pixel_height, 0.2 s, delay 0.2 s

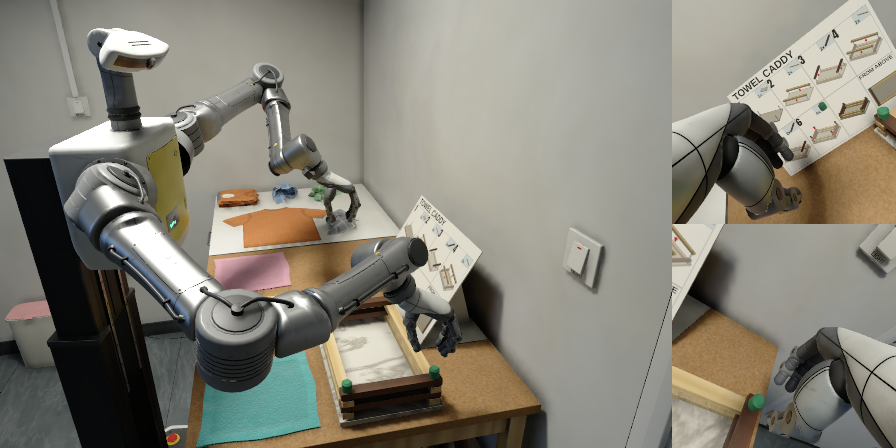R 176 603 779, 2 100 -1, 100 -2 4, 32, tips 15 27 134, 25 74 135, 6 75 136, -11 75 131. L 4 519 1273, 0 100 -1, -98 0 -19, 32, tips 15 -26 134, 25 -75 136, 6 -74 136, -11 -76 132. Base. Camera 771, -1 39 92, 100 2 0

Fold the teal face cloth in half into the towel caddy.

R404338201500500501501t500500500i500501501m500501500r500499500 L340216252500500500499t500500500i500500500m500500500r500501500
